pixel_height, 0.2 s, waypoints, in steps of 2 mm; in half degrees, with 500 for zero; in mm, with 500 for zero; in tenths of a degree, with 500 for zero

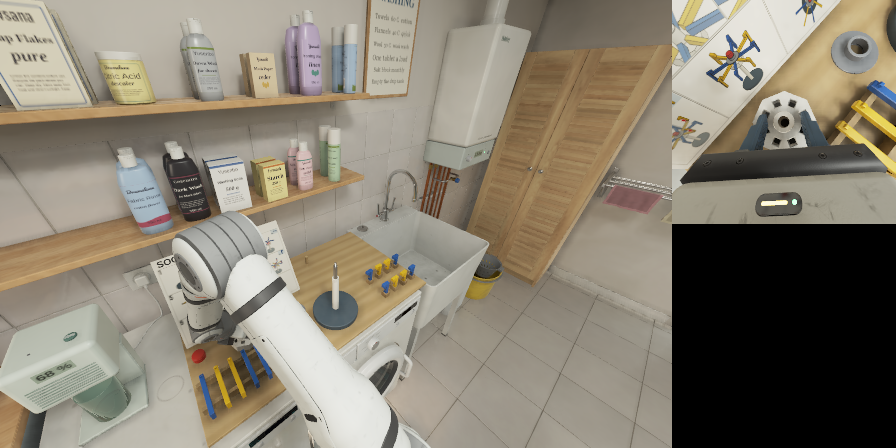R -305 712 494, 7 85 52, 99 -1 -12, 48. Base. Camera 1658, 0 52 85, 100 0 0

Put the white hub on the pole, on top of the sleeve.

R242329473500500500460 B500500500
